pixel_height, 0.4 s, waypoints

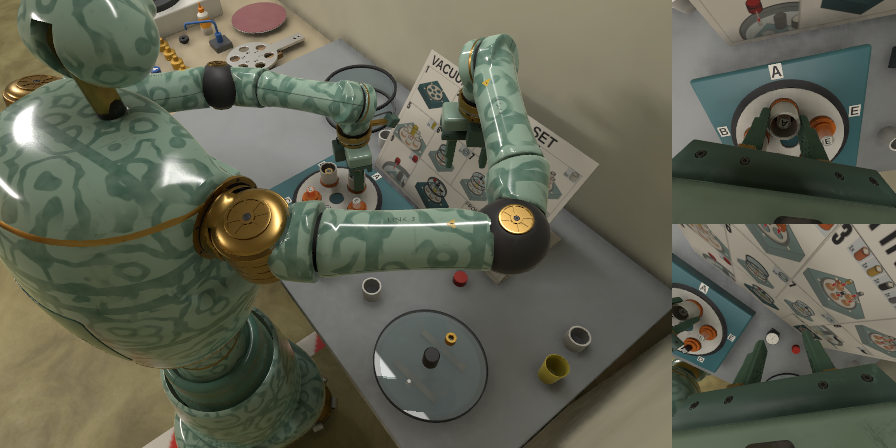R 208 631 592, 1 100 0, 100 -1 -7, 50. L 2 756 670, 1 100 1, 20 1 -98, 38. Base. Camera 842, -5 81 58, 100 6 0

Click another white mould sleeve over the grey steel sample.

R465159211500500500500 L355181072500500501489 B500500500
